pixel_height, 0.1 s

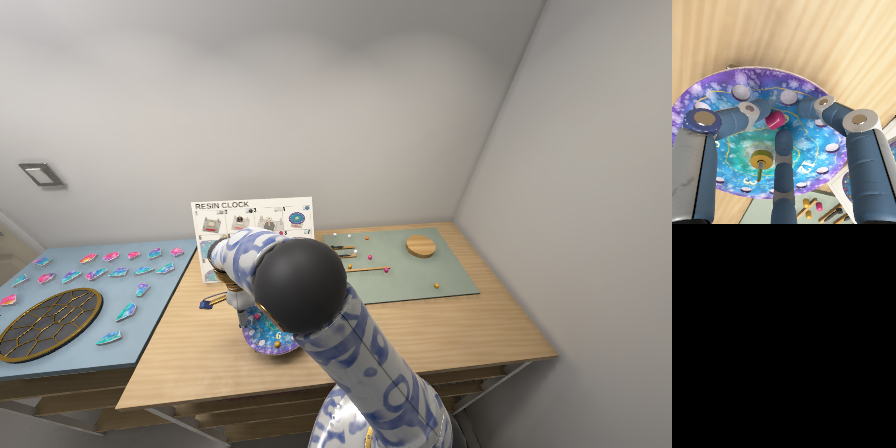R -238 616 338, 1 100 0, 3 0 100, 29, tips 0 -23 146, 20 11 147, -19 11 146. Base. Camera 704, 0 64 77, 100 0 0

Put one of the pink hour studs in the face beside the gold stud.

R253313086500500500499t500500500i499500500m501500500 B500500500
